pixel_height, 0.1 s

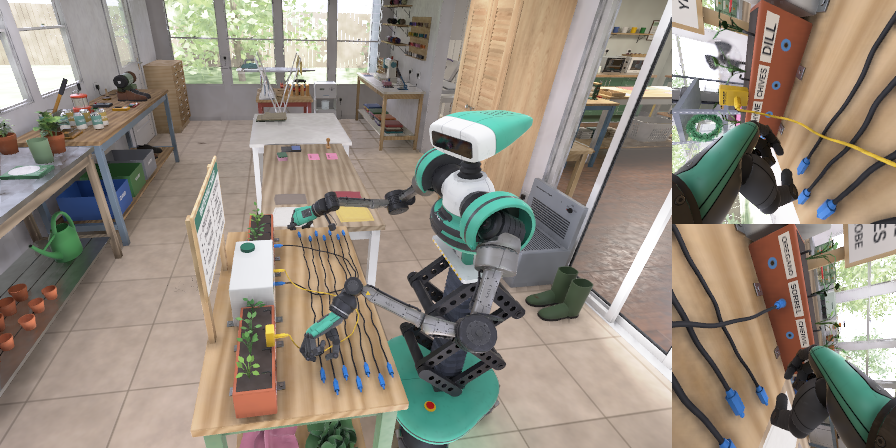R -142 817 1392, -26 81 53, -93 -5 -38, 12, tips 17 28 106, 18 66 108, 7 44 74, -10 41 66, -21 39 59. L -18 821 686, 10 80 -59, 99 -5 10, 12, tips 18 -28 106, 17 -66 108, 6 -44 74, -10 -40 66, -22 -40 59. Base. Camera 864, 1 49 87, 100 -3 0

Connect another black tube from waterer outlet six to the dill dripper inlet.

R297228043501501500501t500500500i500499500m500500500r500500500l500500500 L320362043t500500500i500500499m500500500r500500500l500500500 B500500500
